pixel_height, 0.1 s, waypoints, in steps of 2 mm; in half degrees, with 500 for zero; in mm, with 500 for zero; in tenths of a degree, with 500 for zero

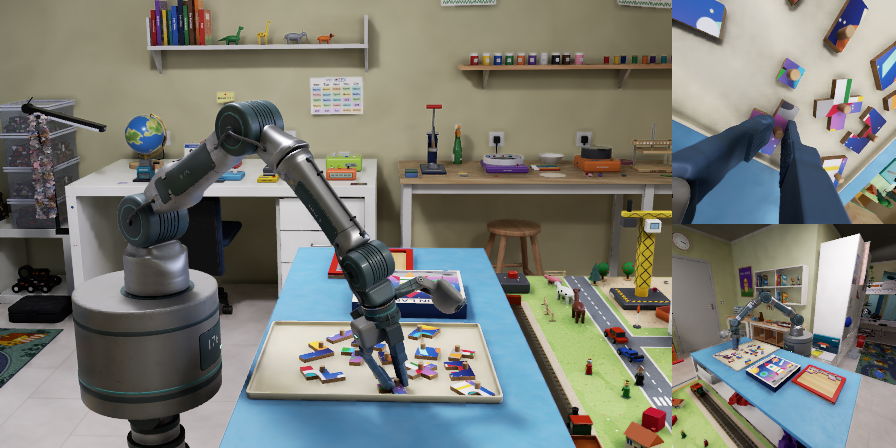R 116 650 1381, 25 96 11, 89 -27 37, 15. Base. Camera 1475, 0 24 97, 100 1 0

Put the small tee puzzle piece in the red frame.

R398378412499500499494 B500499500
